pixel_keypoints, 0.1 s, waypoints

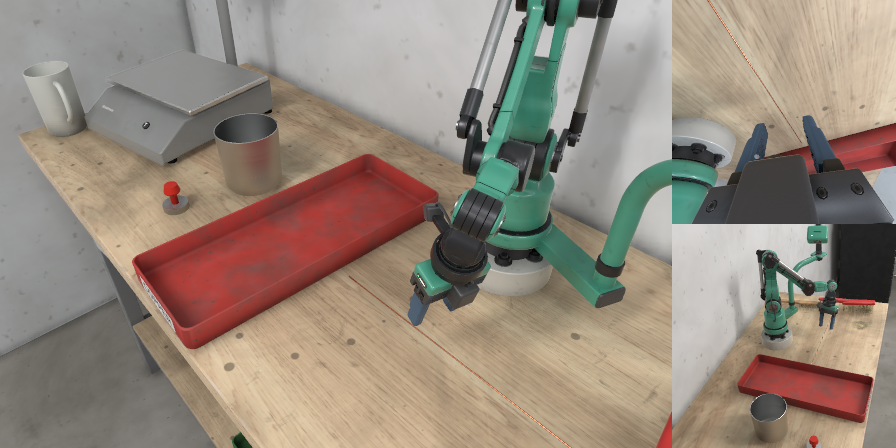R 119 101 636, -8 61 79, -90 29 -32, 41. Camera 568, -4 -79 -61

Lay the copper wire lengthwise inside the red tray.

R647585527629643528595679517
